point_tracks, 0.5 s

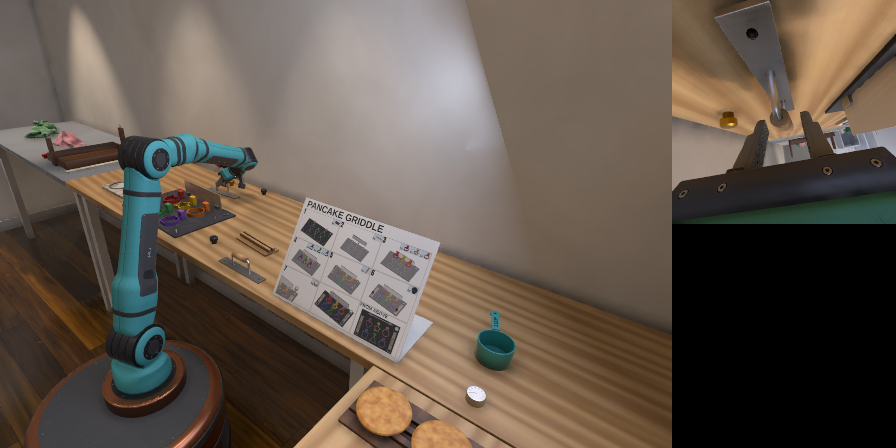R -531 -193 1843, -64 39 66, -57 34 -75, 42. Base. Camera 695, 3 -90 -43
0: (233.5, 169.5, 1.764)
1: (226.6, 180.0, 1.866)
2: (216.2, 183.4, 1.820)
base: (0.000, 0.000, 0.000)

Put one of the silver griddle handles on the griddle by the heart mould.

0: (232.9, 171.3, 1.770)
1: (226.1, 181.7, 1.873)
2: (215.7, 185.2, 1.826)
